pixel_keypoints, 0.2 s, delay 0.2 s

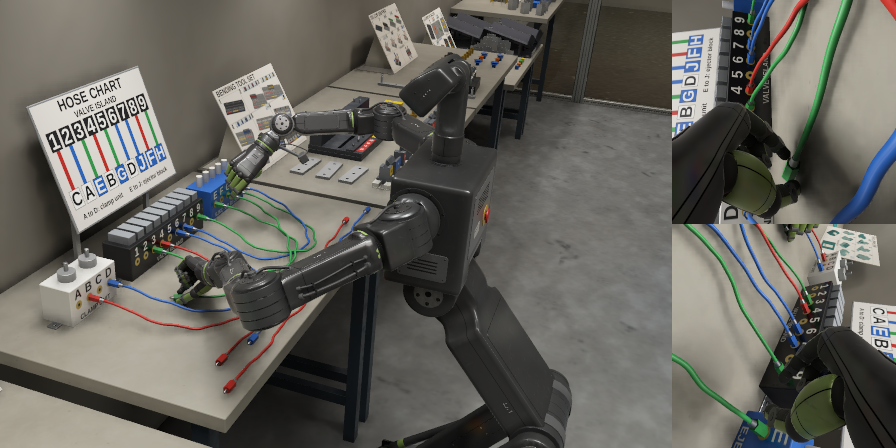R -272 -84 2142, -51 68 53, -36 39 -85, 14, tips 15 27 124, 15 67 125, 7 43 74, -10 40 66, -22 39 59. L -357 165 1810, -72 61 33, 10 56 -82, 11, tips 12 -28 124, 15 -66 126, 6 -43 74, -10 -40 66, -21 -39 60. Base. Camera 1804, 5 -90 -43

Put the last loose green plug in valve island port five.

R420406500402451498397455502t500500500i500500500m500500500r500500499l500500500 L380561501345611502346601499t503496500i501507499m500499500r500500499l500500500 B500500500
